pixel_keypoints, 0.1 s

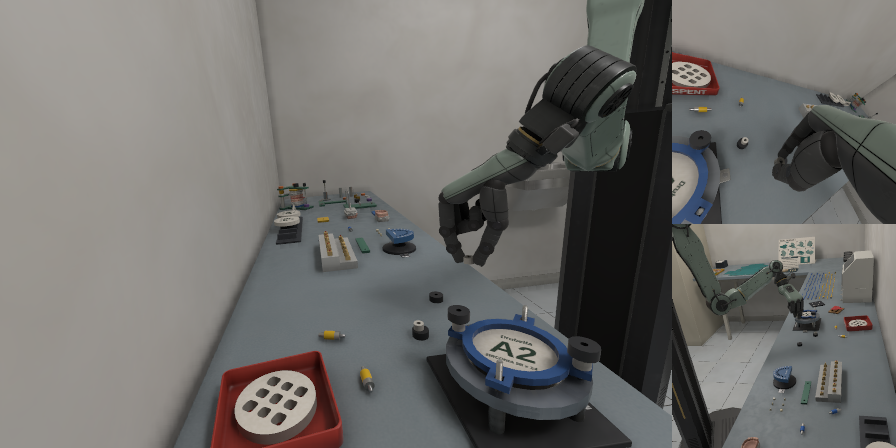R 213 47 502, 8 96 25, -77 -10 63, 1, tips 20 42 148, 21 71 150, 8 54 75, -14 52 67. Camera 317, -8 -96 -25

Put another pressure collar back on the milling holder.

R661436386663563394651560391t501509497i501490497m500500500r500500500
